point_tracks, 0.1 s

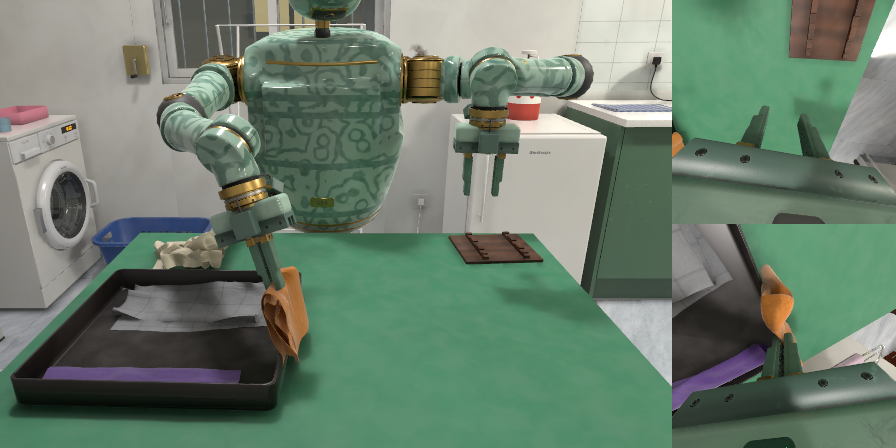R -91 86 764, 30 95 9, 93 -28 -22, 3. L 275 -67 981, 1 94 35, 99 4 -12, 41. Base. Camera 479, -1 -93 -36
0: (247.1, 204.0, 0.753)
1: (266.0, 283.3, 0.767)
2: (280.2, 279.3, 0.761)
10: (486.0, 124.3, 0.939)
11: (496.5, 188.2, 0.977)
12: (463.6, 187.3, 0.984)
base: (0.000, 0.000, 0.000)

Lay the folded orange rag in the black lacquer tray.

0: (231.5, 210.5, 0.758)
1: (254.3, 288.2, 0.771)
2: (266.3, 284.4, 0.766)
10: (485.9, 124.2, 0.939)
11: (496.4, 188.2, 0.977)
12: (463.5, 187.3, 0.984)
